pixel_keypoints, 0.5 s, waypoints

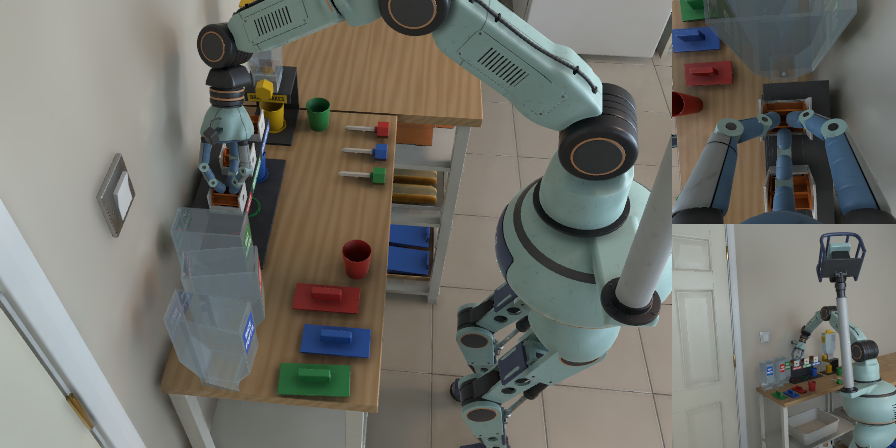R -198 -72 1220, -5 92 38, -78 -27 56, 12, tips 0 -14 146, 11 5 146, -13 8 147. Base. Camera 1878, -1 -64 -76

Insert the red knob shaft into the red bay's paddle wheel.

R391321491399421490384415492t500499501i501502501m500500500 B500500500
